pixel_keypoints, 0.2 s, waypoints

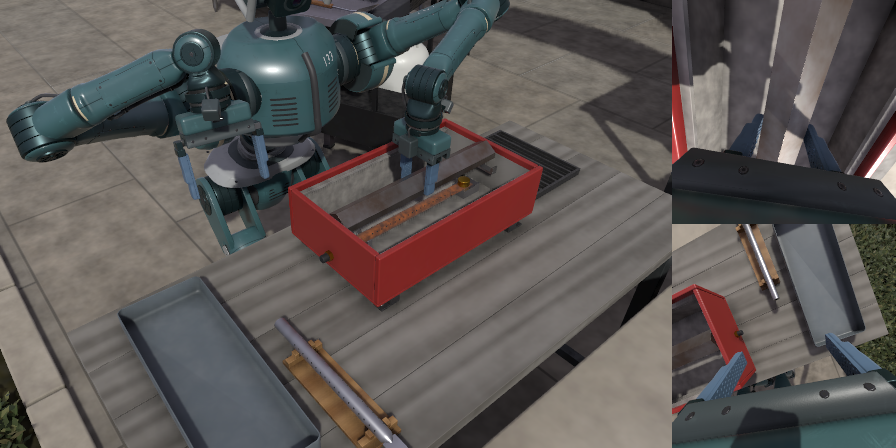R -175 -72 956, 17 91 38, -88 31 -35, 110. L 164 -86 1166, 1 78 63, 61 49 -62, 56. Base. Camera 799, -2 -78 -62

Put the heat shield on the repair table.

R376327499430418500356451500 L598309472603403476580382472 B500500500
